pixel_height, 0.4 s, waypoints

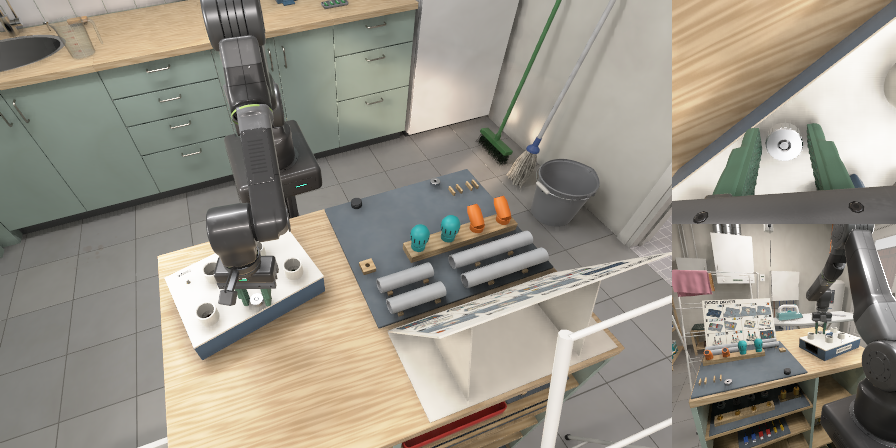R -202 721 442, 0 100 -1, -100 0 2, 36. Base. Camera 800, -4 74 67, 100 5 0

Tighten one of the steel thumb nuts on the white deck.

R256298078500512500476 B500500500
